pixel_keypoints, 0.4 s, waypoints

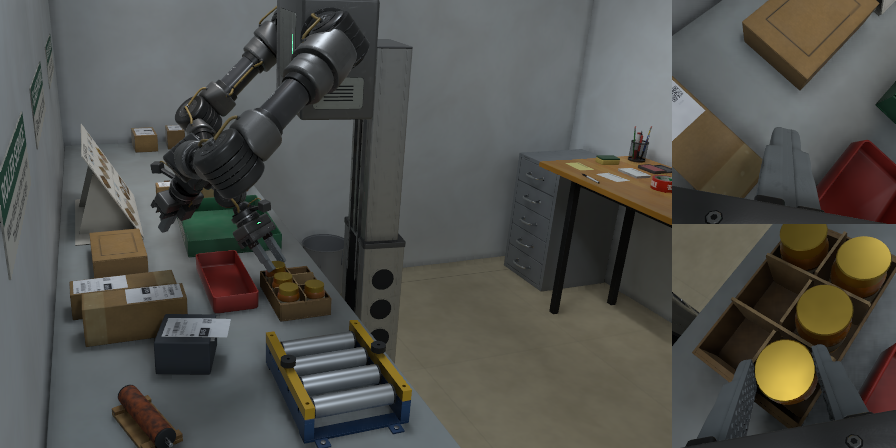R -153 98 1688, 54 84 2, -42 30 -86, 45. L -417 5 1629, -49 62 61, 61 -25 75, 0. Base. Camera 1570, 4 -94 -35

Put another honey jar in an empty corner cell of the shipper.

R413500502444554499433565504 L346454500
